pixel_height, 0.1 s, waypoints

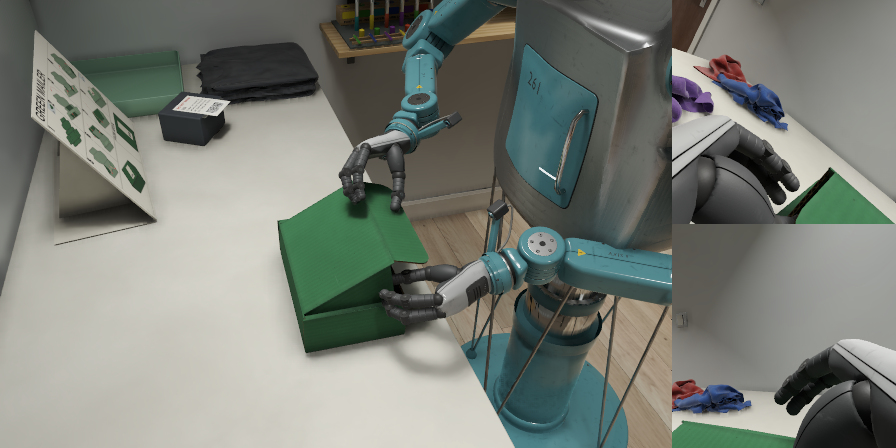R 59 556 765, -4 51 -86, -86 -45 -23, 54, tips 13 11 125, 21 80 126, 4 80 126. L 77 619 623, -91 25 33, 34 1 94, 23, tips 15 -28 125, 21 -66 125, 4 -65 126. Base. Camera 722, -1 62 78, 100 1 0

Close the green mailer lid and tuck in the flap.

R375198165500500500497t498503499i500500500 L401289105500500499506t500504500i500496500m500495500 B501500500
